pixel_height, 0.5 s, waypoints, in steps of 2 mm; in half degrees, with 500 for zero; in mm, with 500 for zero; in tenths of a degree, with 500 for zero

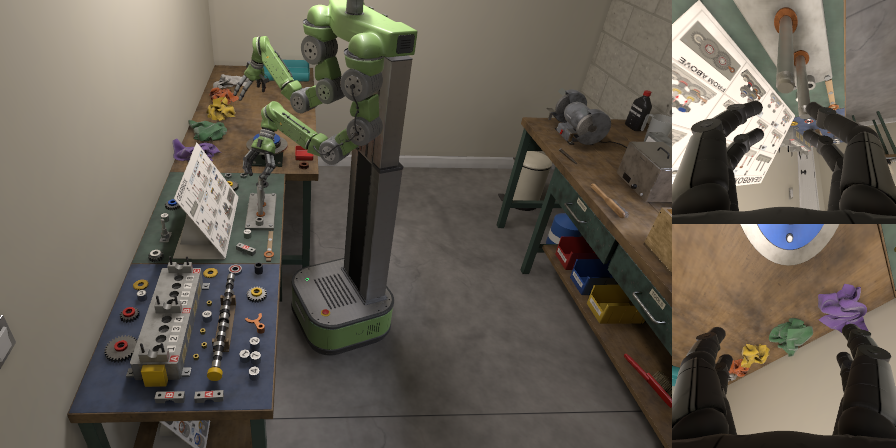R -367 910 2317, -29 93 24, -63 0 -78, 126, tips 18 -74 147, 18 74 147, -18 74 147, -18 -74 147. L -272 1038 1769, -23 81 -54, 92 0 -40, 48, tips 19 32 147, 18 -32 147, -18 -32 147, -18 32 147. Base. Camera 2023, 3 58 81, 100 -5 0

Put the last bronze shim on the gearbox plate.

R249091556499499499500m500500500r500500500 L251187497506475498501t500500500i500500500m500500500r500500500 B500500500
